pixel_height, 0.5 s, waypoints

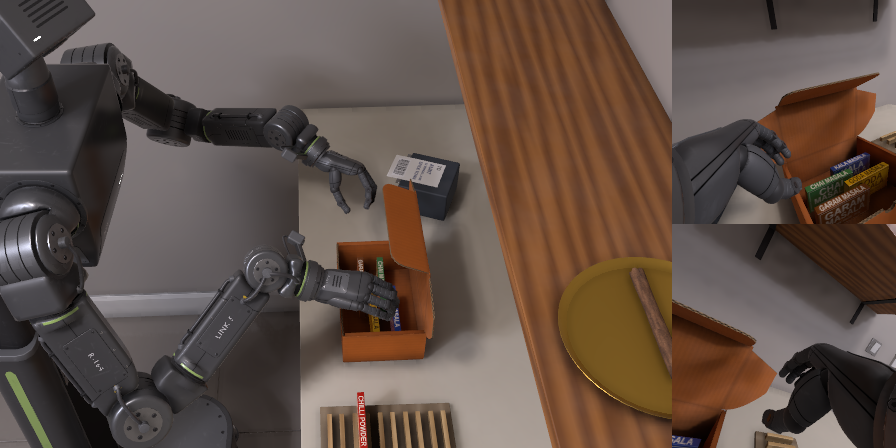R 62 1016 830, 56 82 12, 81 -51 -28, 44, tips 13 11 104, 18 67 105, 4 67 105, -11 68 102, -23 70 92. L 32 1058 1103, 24 79 -56, -96 27 -4, 26, tips 13 -20 104, 18 -59 105, 3 -58 105, -11 -59 102, -23 -60 92. Base. Camera 1230, 0 71 71, 100 1 0

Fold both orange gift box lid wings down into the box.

R399322219545457534499t500500500i500499500m500500500r500500500l500500500 L385159220486493516500t500500500i500500500m500500500r500500500l500500500 B500500500
